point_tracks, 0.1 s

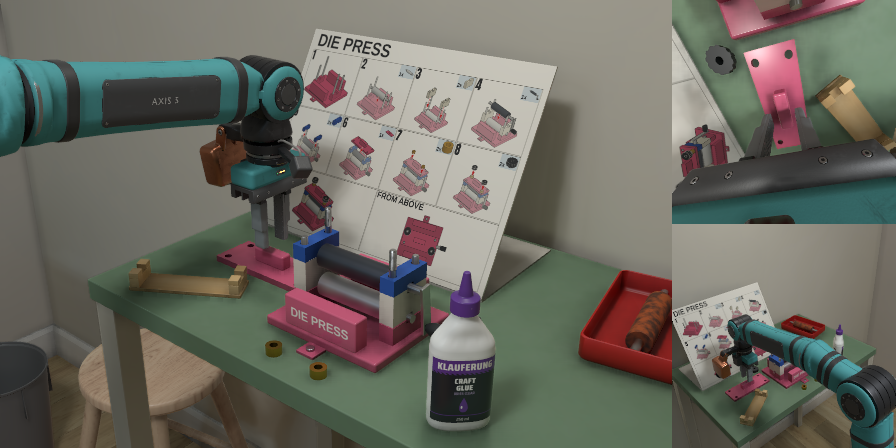R -97 17 1239, 0 91 41, -65 31 -69, 31. Camera 578, -1 -91 -41
0: (267.6, 158.6, 1.190)
1: (282.3, 229.0, 1.257)
2: (258.4, 239.9, 1.221)

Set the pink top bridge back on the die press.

0: (267.7, 161.0, 1.191)
1: (282.3, 231.1, 1.258)
2: (258.5, 242.1, 1.223)
